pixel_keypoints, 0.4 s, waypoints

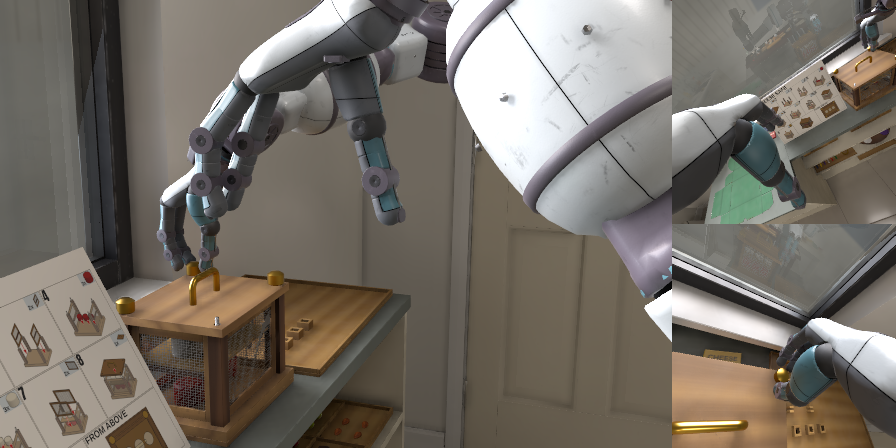R -223 55 1311, 4 98 22, -77 -11 63, 29, tips 21 33 153, 34 83 154, 9 83 154. L -26 -21 677, 0 98 22, 94 8 -32, 119, tips 21 14 152, 30 -130 154, 6 -130 154. Base. Camera 543, 0 -97 -23

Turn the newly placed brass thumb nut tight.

R354438500375549514343551488t499500500i500499500 L466235501549468501391452501 B500500500
